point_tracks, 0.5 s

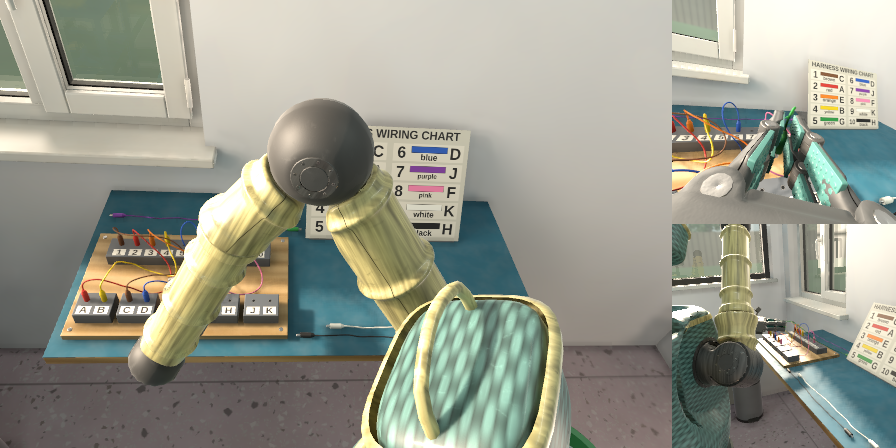R -246 93 980, 20 -54 82, 95 31 -2, 11. Base. Camera 931, 10 -72 -69
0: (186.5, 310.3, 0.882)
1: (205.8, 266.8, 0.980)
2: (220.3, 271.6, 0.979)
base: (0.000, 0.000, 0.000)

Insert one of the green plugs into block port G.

0: (188.9, 341.4, 0.925)
1: (202.9, 291.4, 1.012)
2: (212.4, 292.8, 1.012)
